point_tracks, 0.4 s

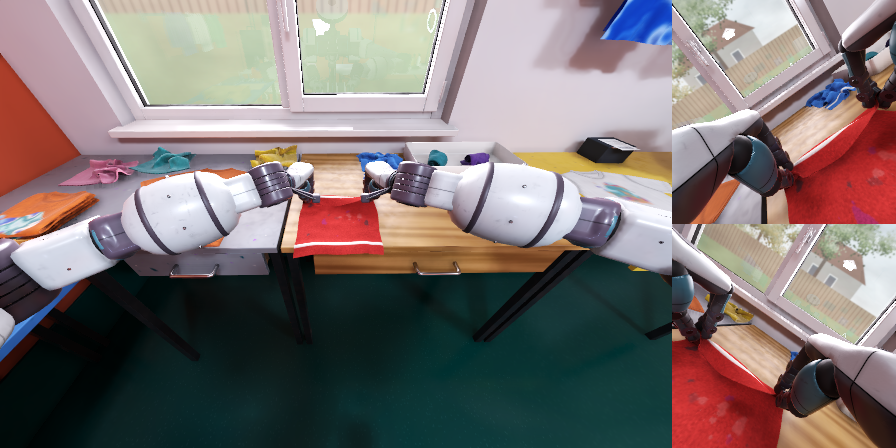R 108 -95 719, -7 41 91, -15 -91 39, 0, tips 21 48 154, 31 64 155, 6 62 154. L -92 -97 735, 6 41 91, -15 91 -39, 0, tips 22 -44 154, 30 -63 155, 6 -59 154. Base. Head 0 42. Camera 1221, 0 -74 -67
0: (378.1, 170.1, 0.609)
1: (369.4, 196.0, 0.715)
2: (368.1, 190.7, 0.723)
3: (0.021, 0.048, 0.154)
4: (0.031, 0.064, 0.155)
5: (0.006, 0.062, 0.154)
10: (299.6, 170.8, 0.626)
11: (306.5, 196.1, 0.731)
12: (307.7, 190.9, 0.739)
13: (0.022, -0.044, 0.154)
14: (0.030, -0.063, 0.155)
15: (0.006, -0.059, 0.154)
base: (0.000, 0.000, 0.000)
head: (0.001, 0.732)

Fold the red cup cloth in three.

0: (380.5, 184.0, 0.588)
1: (370.3, 205.3, 0.699)
2: (369.1, 199.5, 0.705)
3: (0.022, 0.060, 0.150)
4: (0.030, 0.054, 0.151)
10: (297.9, 181.1, 0.606)
11: (306.0, 202.4, 0.716)
12: (307.1, 196.7, 0.722)
13: (0.023, -0.057, 0.150)
14: (0.029, -0.054, 0.152)
15: (0.006, -0.057, 0.152)
